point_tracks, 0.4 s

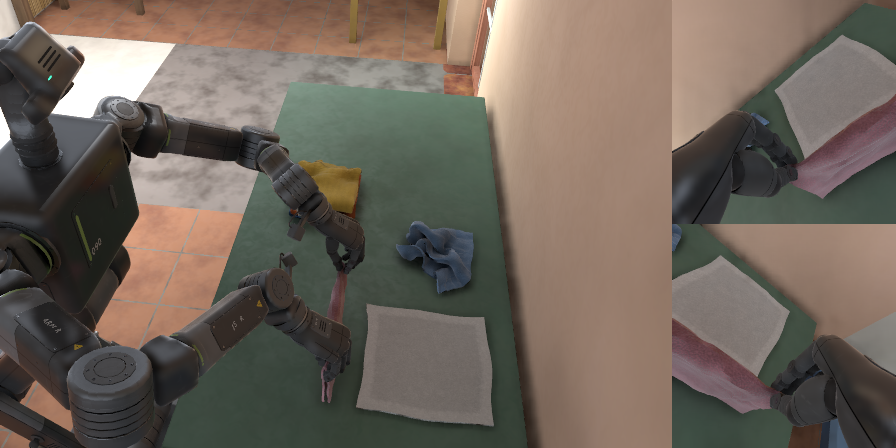R -14 254 1086, -2 73 68, 99 10 -7, 0, tips 15 36 125, 21 51 126, 5 50 125, -13 47 122, -28 49 109. L 16 91 1261, -3 73 68, -99 -11 7, 0, tips 16 -40 125, 22 -53 126, 8 -52 126, -12 -47 121, -28 -49 109. Base. Camera 1878, 2 -73 -68
0: (328.9, 319.6, 1.004)
1: (322.4, 359.3, 1.086)
2: (333.1, 360.6, 1.085)
3: (0.015, 0.036, 0.125)
4: (0.021, 0.051, 0.126)
5: (0.005, 0.050, 0.125)
6: (-0.013, 0.047, 0.122)
7: (-0.028, 0.049, 0.109)
10: (344.8, 224.5, 1.179)
11: (338.0, 264.5, 1.262)
12: (347.2, 265.6, 1.260)
13: (0.016, -0.040, 0.125)
14: (0.022, -0.053, 0.126)
15: (0.008, -0.052, 0.126)
16: (-0.012, -0.047, 0.121)
17: (-0.028, -0.049, 0.109)
base: (0.000, 0.000, 0.000)

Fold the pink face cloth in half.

0: (329.9, 319.0, 1.003)
1: (323.5, 358.7, 1.086)
2: (334.2, 360.0, 1.084)
3: (0.022, 0.083, 0.096)
4: (0.018, 0.024, 0.111)
5: (0.005, 0.037, 0.117)
10: (345.5, 223.9, 1.179)
11: (338.9, 263.9, 1.261)
12: (348.1, 264.9, 1.260)
13: (0.022, -0.087, 0.094)
14: (0.018, -0.026, 0.111)
15: (0.005, -0.039, 0.117)
16: (-0.012, -0.046, 0.121)
17: (-0.028, -0.050, 0.109)
